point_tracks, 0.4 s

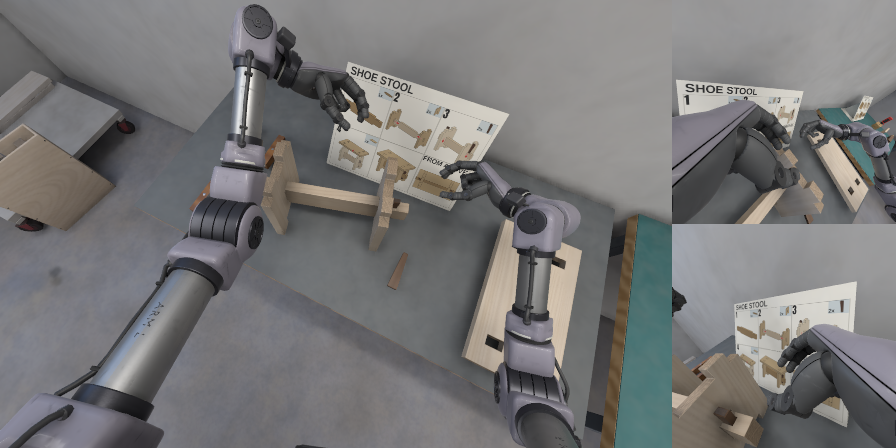R 267 -98 668, -78 7 62, 18 -93 32, 40, tips 15 19 124, 23 74 125, 5 75 126, -11 40 66, -27 38 60. L 36 -213 557, 55 82 17, -68 56 -48, 36, tips 15 -21 124, 23 -72 125, 5 -72 125, -11 -40 66, -27 -37 60. Base. Camera 782, 0 -36 -93
0: (502.5, 173.9, 0.594)
1: (444.6, 193.9, 0.659)
2: (445.7, 172.0, 0.678)
3: (0.015, 0.019, 0.124)
4: (0.023, 0.074, 0.125)
5: (0.005, 0.075, 0.126)
6: (-0.011, 0.040, 0.066)
7: (-0.027, 0.038, 0.060)
10: (319.3, 63.0, 0.536)
11: (343.5, 122.8, 0.544)
12: (361.4, 112.4, 0.570)
13: (0.015, -0.021, 0.124)
14: (0.023, -0.072, 0.125)
15: (0.005, -0.072, 0.125)
16: (-0.011, -0.040, 0.066)
17: (-0.027, -0.037, 0.060)
base: (0.000, 0.000, 0.000)

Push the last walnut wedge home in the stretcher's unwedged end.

0: (500.5, 175.1, 0.595)
1: (442.8, 194.9, 0.660)
2: (444.0, 173.0, 0.679)
6: (-0.012, 0.041, 0.066)
7: (-0.027, 0.038, 0.059)
10: (317.5, 64.0, 0.537)
11: (341.7, 123.8, 0.544)
12: (359.7, 113.3, 0.571)
base: (0.000, 0.002, 0.001)
